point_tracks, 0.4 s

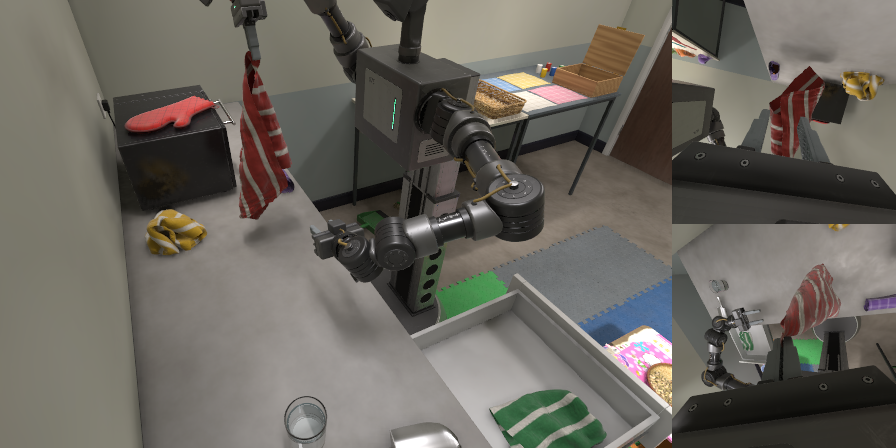R -195 -408 959, 16 94 31, -40 -23 89, 2. L -32 9 986, -40 -30 86, -91 26 -33, 40. Camera 1739, 0 -78 -63
0: (242.8, -1.3, 0.921)
1: (255.3, 53.3, 0.949)
2: (253.4, 54.7, 0.968)
10: (342.4, 243.3, 0.883)
11: (310.9, 229.8, 0.976)
12: (332.9, 223.4, 0.996)

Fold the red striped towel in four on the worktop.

0: (242.8, -1.4, 0.921)
1: (255.3, 53.3, 0.949)
2: (253.4, 54.6, 0.968)
